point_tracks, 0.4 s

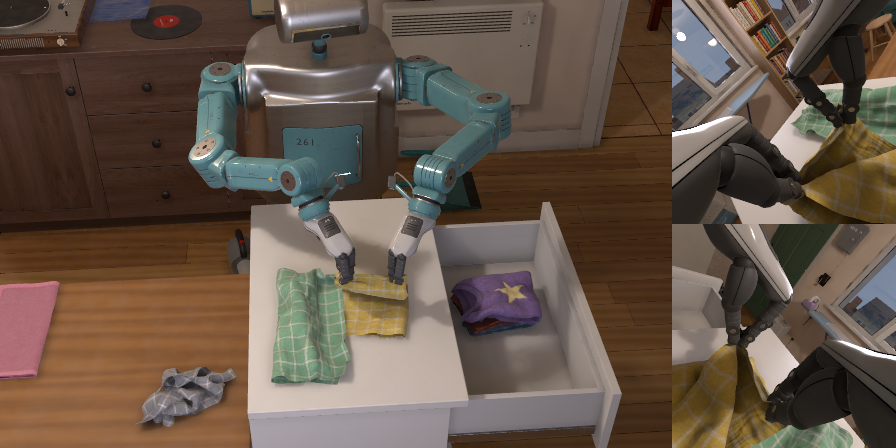R 20 104 1874, 16 79 59, 45 47 -76, 0, tips 15 38 126, 22 50 126, 4 50 126. L 122 106 1867, -12 81 58, 37 -51 78, 0, tips 15 -38 125, 21 -50 125, 4 -49 126. Base. Camera 1600, -2 -76 -65
0: (335.2, 227.3, 1.803)
1: (342.5, 271.7, 1.881)
2: (347.0, 276.7, 1.866)
3: (0.015, 0.038, 0.126)
4: (0.022, 0.050, 0.126)
5: (0.004, 0.050, 0.126)
10: (405.0, 227.6, 1.798)
11: (396.9, 272.6, 1.875)
12: (393.7, 278.1, 1.859)
13: (0.015, -0.038, 0.125)
14: (0.021, -0.050, 0.125)
15: (0.004, -0.049, 0.126)
base: (0.000, 0.000, 0.000)

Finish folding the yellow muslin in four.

0: (335.1, 229.9, 1.804)
1: (342.4, 274.3, 1.881)
2: (346.9, 279.3, 1.866)
3: (0.015, 0.048, 0.123)
4: (0.021, 0.044, 0.123)
5: (0.004, 0.048, 0.124)
10: (405.4, 228.9, 1.797)
11: (397.5, 274.0, 1.874)
12: (394.3, 279.4, 1.859)
13: (0.015, -0.047, 0.123)
14: (0.021, -0.044, 0.124)
15: (0.005, -0.046, 0.124)
